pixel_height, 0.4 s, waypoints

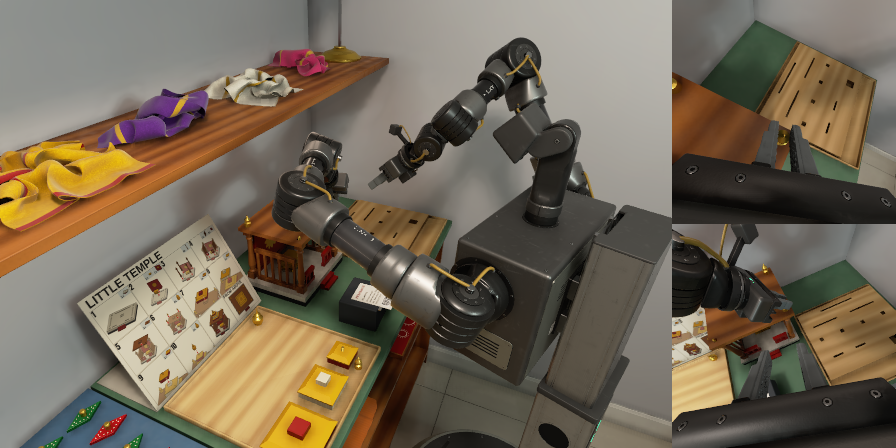R 114 535 1133, -56 71 43, 61 0 79, 34. L -10 635 1242, 12 77 63, 98 -1 -18, 16. Base. Camera 884, 0 51 86, 100 0 0

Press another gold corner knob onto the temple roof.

R376181349500501500500 L332201229501500501484 B500500500
